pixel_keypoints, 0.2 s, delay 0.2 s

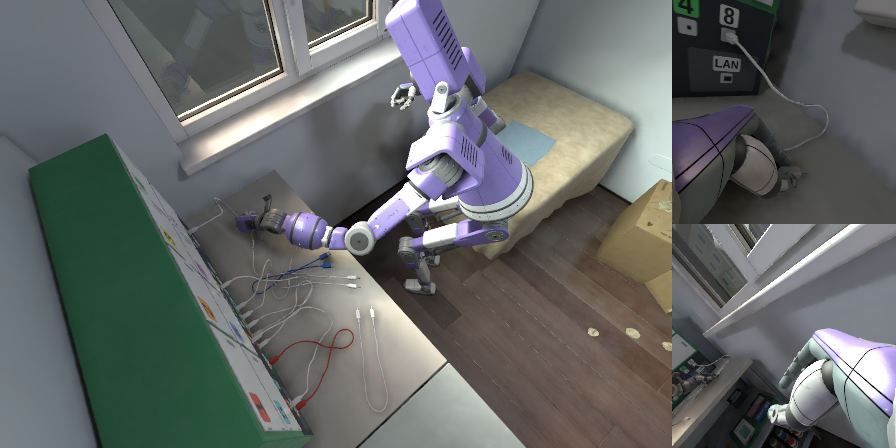R 260 -491 1341, -45 89 -11, -86 -40 33, 13, tips 15 27 124, 15 66 125, 6 44 74, -10 41 66. L -341 -34 1235, -20 -24 95, 94 -32 12, 0, tips 15 -36 124, 16 -60 125, 7 -44 67, -10 -40 59. Base. Camera 1006, -7 -54 -84

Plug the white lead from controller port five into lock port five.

R573288500563324502558323499t500500499i500500500m500499500r500500500 L410489453413478457410480457t500492498i501507498m500500499r500500500 B500500500
